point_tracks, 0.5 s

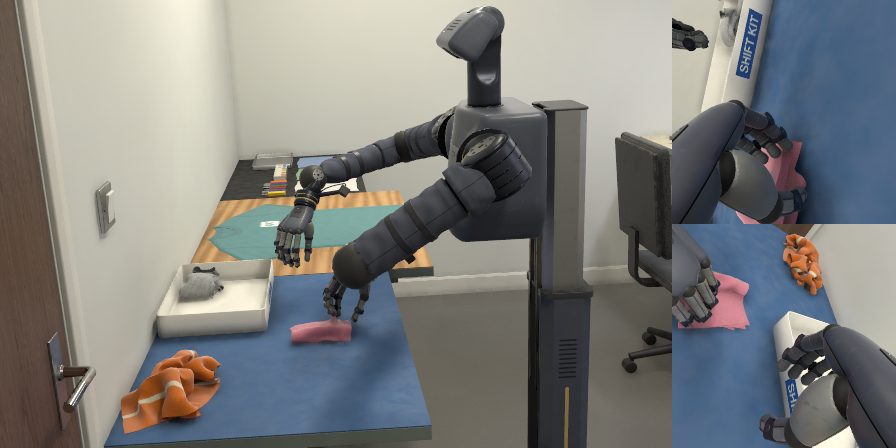R -90 91 2086, 3 98 18, -45 17 -88, 47, tips 15 16 124, 21 77 125, 4 78 125, -13 78 121, -28 80 109. L 24 216 1964, -23 97 -4, 79 16 -60, 38, tips 15 -20 124, 21 -73 125, 4 -74 125, -12 -74 122, -27 -76 109. Base. Camera 748, -6 -96 -26
0: (298.5, 212.3, 2.064)
1: (306.4, 255.7, 2.116)
2: (293.7, 261.2, 2.057)
3: (0.015, 0.016, 0.124)
4: (0.021, 0.077, 0.125)
5: (0.004, 0.078, 0.125)
6: (-0.013, 0.078, 0.121)
7: (-0.028, 0.080, 0.109)
10: (356.1, 264.0, 1.969)
11: (354.6, 315.2, 1.947)
12: (335.4, 309.8, 1.982)
13: (0.015, -0.020, 0.124)
14: (0.021, -0.073, 0.125)
15: (0.004, -0.074, 0.125)
16: (-0.012, -0.074, 0.122)
17: (-0.027, -0.076, 0.109)
base: (0.000, 0.000, 0.000)

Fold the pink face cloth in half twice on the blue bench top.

0: (298.5, 212.4, 2.065)
1: (306.4, 255.8, 2.116)
2: (293.7, 261.3, 2.057)
3: (0.015, 0.015, 0.124)
5: (0.004, 0.077, 0.126)
10: (356.4, 268.3, 1.972)
11: (355.0, 319.5, 1.950)
12: (335.8, 314.0, 1.985)
14: (0.021, -0.074, 0.126)
15: (0.004, -0.073, 0.125)
17: (-0.028, -0.076, 0.109)
